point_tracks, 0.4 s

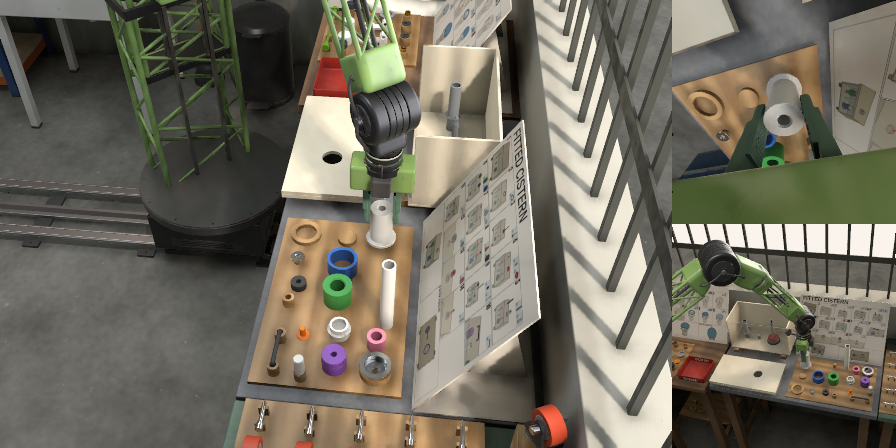R 84 -10 1338, 2 71 71, 99 8 -11, 41. Base. Camera 1819, -2 -70 -71
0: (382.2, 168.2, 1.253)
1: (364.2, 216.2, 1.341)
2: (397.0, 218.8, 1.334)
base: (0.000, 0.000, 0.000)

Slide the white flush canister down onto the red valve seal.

0: (383.7, 127.3, 1.190)
1: (367.6, 180.8, 1.278)
2: (396.3, 182.9, 1.272)
